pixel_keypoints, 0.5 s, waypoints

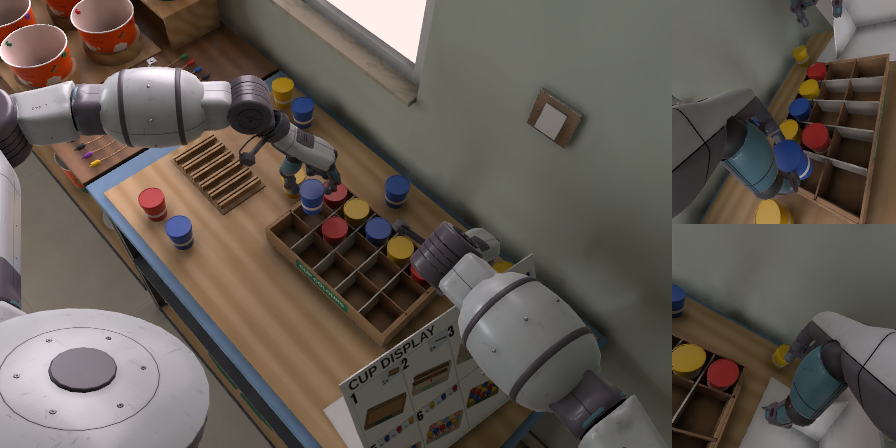R 238 97 1122, -2 54 84, 78 -51 35, 48, tips 21 11 153, 22 105 155, 9 54 93. L -51 -78 1260, -3 55 84, -100 -2 -2, 31, tips 22 -21 153, 22 -92 154, 9 -54 81. Camera 1169, 2 -54 -84

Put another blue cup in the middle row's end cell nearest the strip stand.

R638526500612588501636561499t500500500i500500500m500500500 L476404520469456519484457519t500495500i501505499m500500500
